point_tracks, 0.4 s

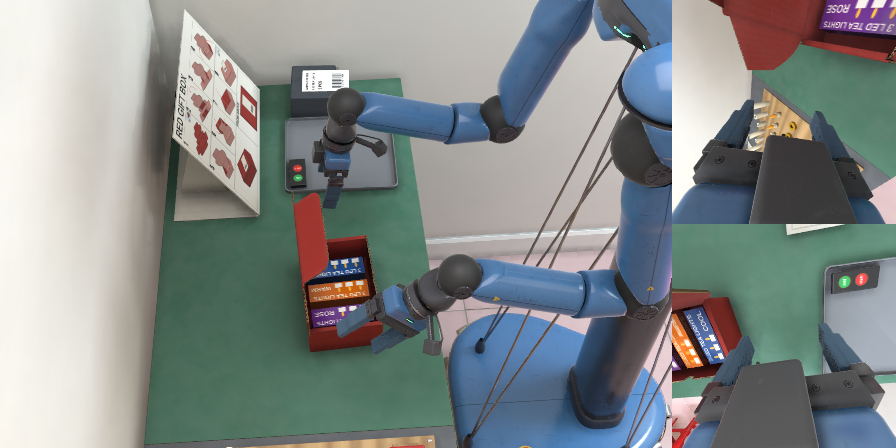R -18 -83 1898, -17 65 74, -10 -76 64, 94. L 45 201 1585, -72 51 47, 68 40 61, 82. Base. Camera 1529, -3 -64 -77
0: (336.1, 143.8, 1.809)
1: (329.1, 203.9, 1.861)
2: (323.8, 164.9, 1.935)
10: (411.5, 304.3, 1.528)
11: (378.9, 344.6, 1.616)
12: (340.8, 325.9, 1.554)
base: (0.000, 0.000, 0.000)

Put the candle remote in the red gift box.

0: (313.2, 116.2, 1.880)
1: (307.8, 174.7, 1.933)
2: (304.6, 138.0, 2.006)
10: (411.3, 304.4, 1.528)
11: (378.7, 344.8, 1.616)
12: (340.6, 326.0, 1.554)
